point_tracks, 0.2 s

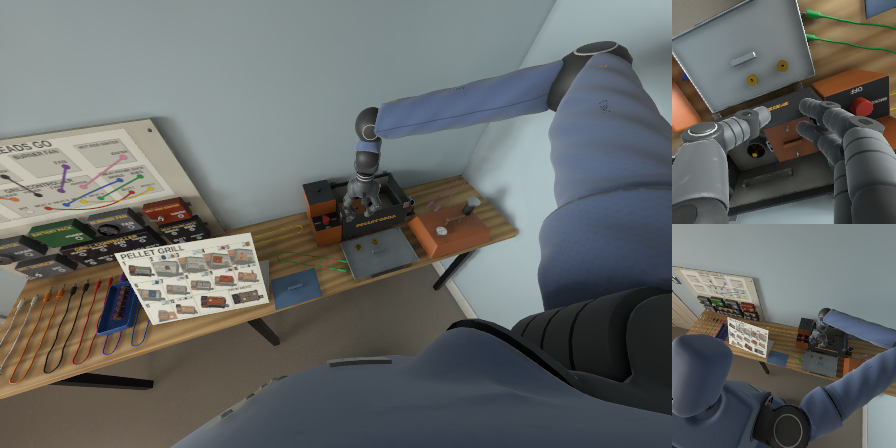R 97 -47 898, 0 61 80, -99 -8 7, 34, tips 0 -28 176, 15 28 178, -15 28 178. Base. Head -14 52. Camera 855, 0 -62 -79
0: (362.3, 189.3, 0.802)
1: (366.3, 211.8, 0.896)
2: (352.7, 210.7, 0.900)
3: (0.000, -0.028, 0.176)
4: (0.015, 0.028, 0.178)
5: (-0.015, 0.028, 0.178)
base: (0.000, 0.000, 0.000)
head: (-0.251, 0.901)

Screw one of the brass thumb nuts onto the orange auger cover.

0: (363.5, 195.2, 0.795)
1: (367.2, 216.2, 0.892)
2: (353.7, 217.6, 0.887)
5: (-0.015, 0.028, 0.177)
